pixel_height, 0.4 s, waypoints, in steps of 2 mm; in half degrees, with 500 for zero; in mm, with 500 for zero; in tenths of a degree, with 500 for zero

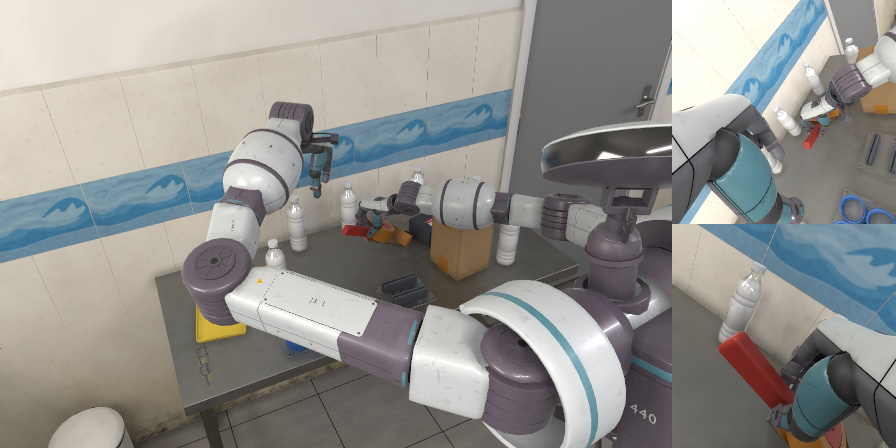R 53 1012 1484, -22 97 15, -57 -25 79, 16, tips 21 40 153, 29 76 154, 6 75 154. L -73 673 1210, -1 100 0, -26 -1 -97, 35, tips 21 -20 153, 22 -96 154, 9 -54 93. Base. Camera 1942, -3 55 83, 100 5 0

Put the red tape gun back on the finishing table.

R361248436504481468485t504534486i500475490m501490496 L320182635500500500501t500500500i500500500m500500500 B500500500
